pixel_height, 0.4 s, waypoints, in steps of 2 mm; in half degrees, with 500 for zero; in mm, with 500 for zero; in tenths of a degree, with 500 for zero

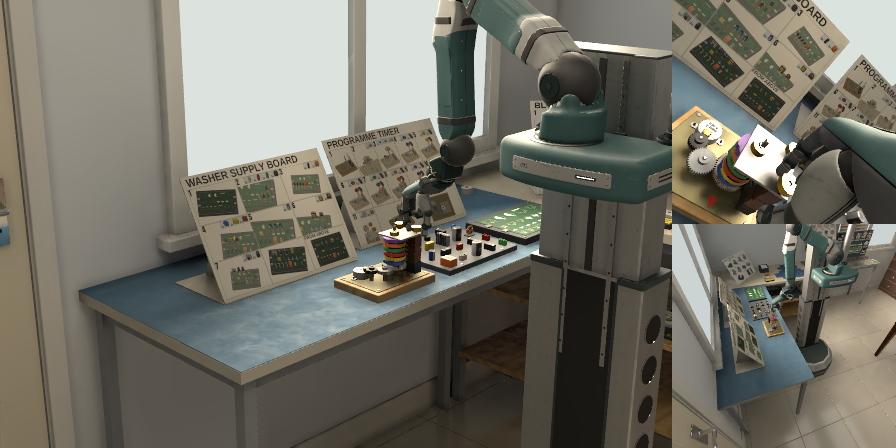R 182 707 2170, 0 100 0, -58 0 81, 21, tips 15 21 124, 17 71 125, 6 43 74. Base. Camera 1625, 0 31 95, 100 1 0

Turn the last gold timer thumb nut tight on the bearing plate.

R423226459500506500503t500500500i498504500m500500500 B500500499
